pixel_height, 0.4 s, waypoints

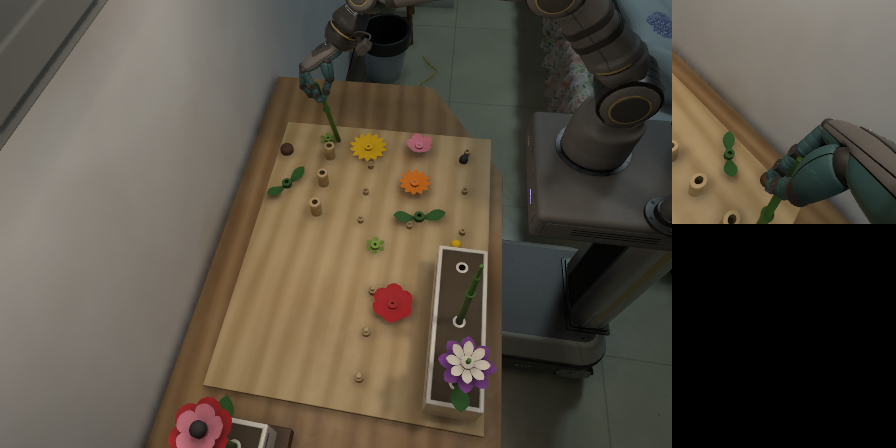R -86 682 739, 1 97 -25, -100 1 0, 0, tips 12 32 104, 17 40 105, 4 46 105. Base. Camera 878, -6 85 53, 100 7 0

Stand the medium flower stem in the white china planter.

R314098187515499497500t501504499i500501499m500500499 B500500500
